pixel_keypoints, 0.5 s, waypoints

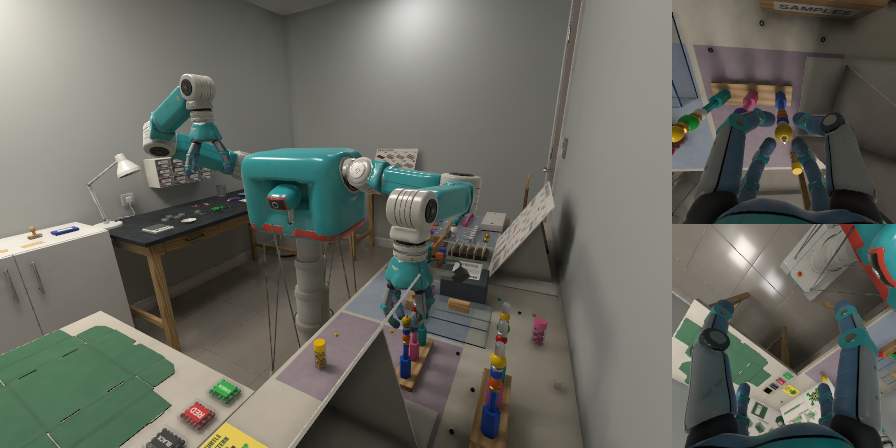R -360 -160 910, 5 95 30, 85 12 -52, 126, tips 0 -73 123, 72 0 123, 0 72 123, -72 0 123. L 134 181 596, 1 97 24, 30 23 -93, 31, tips 0 22 123, 22 0 123, 0 -22 123, -22 0 123. Base. Camera 496, -5 -95 -29

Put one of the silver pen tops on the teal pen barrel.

R368351500 L593509489594606505586593485t500494500i494500499m500506499r507500499
